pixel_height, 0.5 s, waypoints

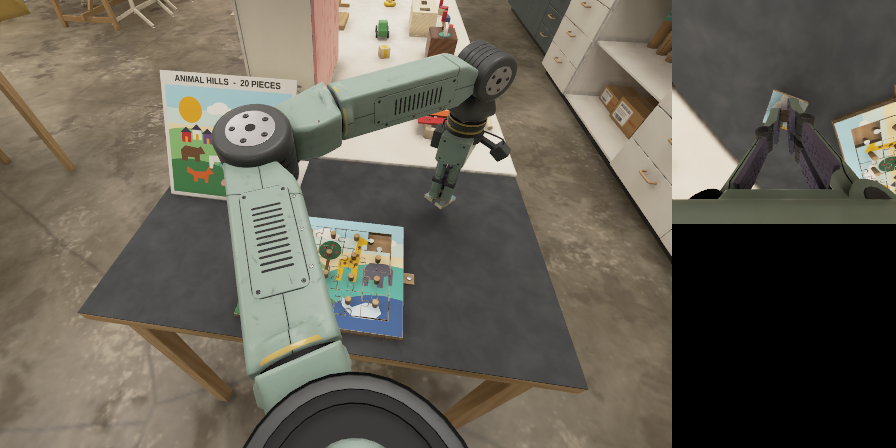R 227 454 492, 1 100 1, -55 1 -84, 8. Base. Camera 528, 0 75 66, 100 0 0

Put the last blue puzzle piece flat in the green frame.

R394216070499426500492 B500500500
